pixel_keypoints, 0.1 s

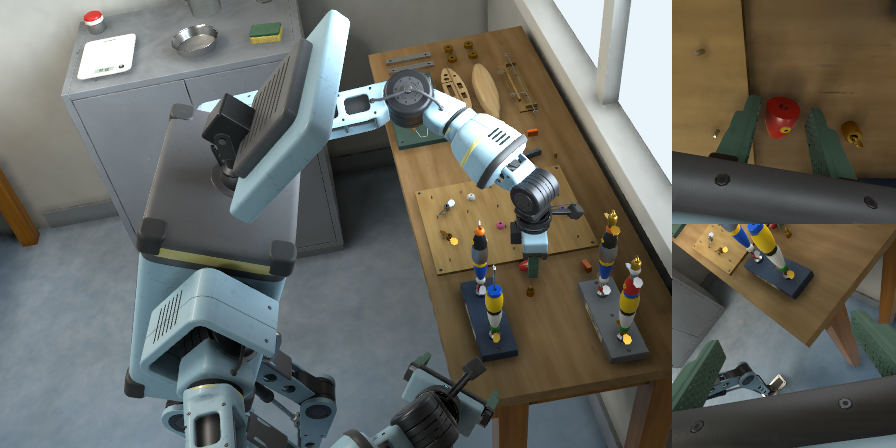R 195 247 1224, 37 -13 92, 85 45 -27, 110. L 412 83 1614, 15 69 70, -10 72 -69, 40. Base. Camera 2126, -15 -70 -70

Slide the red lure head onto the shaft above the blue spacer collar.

R602769500 L695498500695572502692542499 B500500500
